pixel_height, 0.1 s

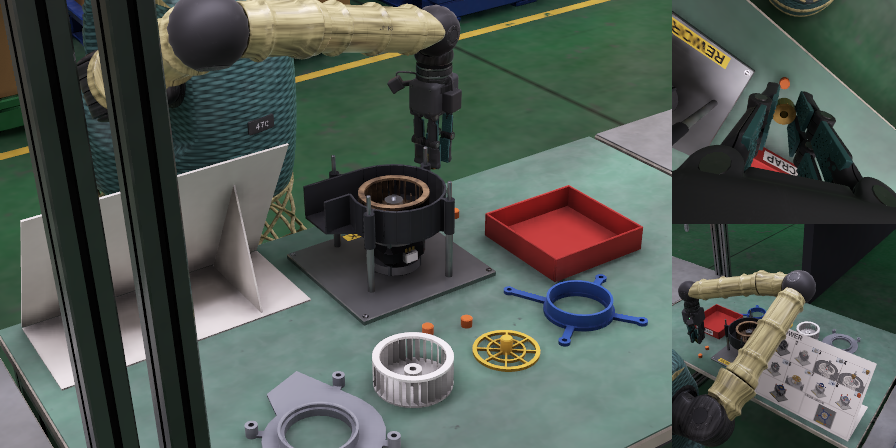R 138 876 1825, -1 100 0, 63 1 78, 21. Base. Camera 987, -2 49 87, 100 4 0

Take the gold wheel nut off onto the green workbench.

R448164075500515499490
